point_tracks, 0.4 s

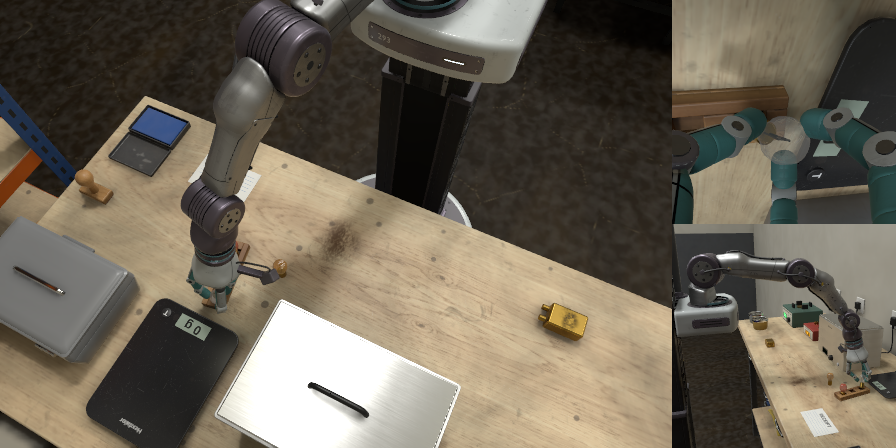R -199 121 875, -15 63 76, -66 51 -55, 22, tips 0 -18 123, 15 9 123, -16 9 123. Camera 875, -3 -46 -89
0: (214.6, 253.1, 0.783)
1: (226.3, 287.4, 0.886)
2: (206.7, 302.2, 0.863)
3: (0.000, -0.018, 0.123)
4: (0.015, 0.009, 0.123)
5: (-0.016, 0.009, 0.123)

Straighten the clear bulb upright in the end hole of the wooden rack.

0: (218.6, 245.0, 0.781)
1: (221.8, 288.8, 0.873)
2: (207.2, 295.2, 0.858)
3: (0.000, -0.015, 0.122)
4: (0.012, 0.007, 0.122)
5: (-0.012, 0.007, 0.122)
